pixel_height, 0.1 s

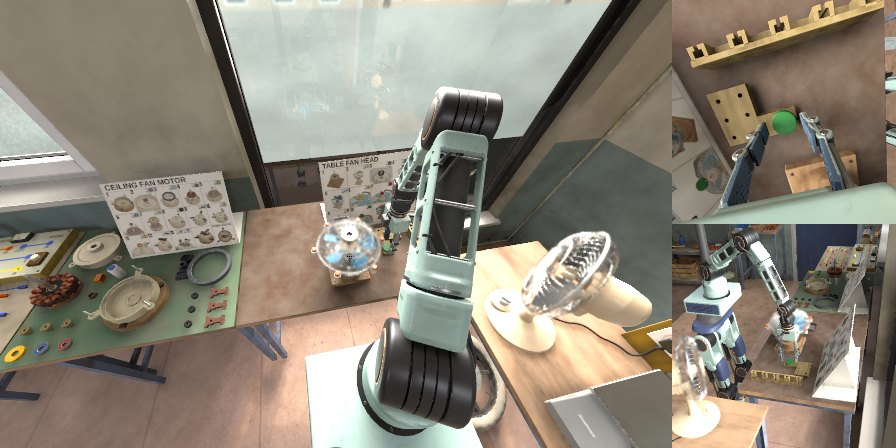R 215 734 537, 0 100 -1, 18 -1 -98, 57. Base. Camera 789, 0 75 66, 100 0 0

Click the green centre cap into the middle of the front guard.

R388243046500500500500 B500500500
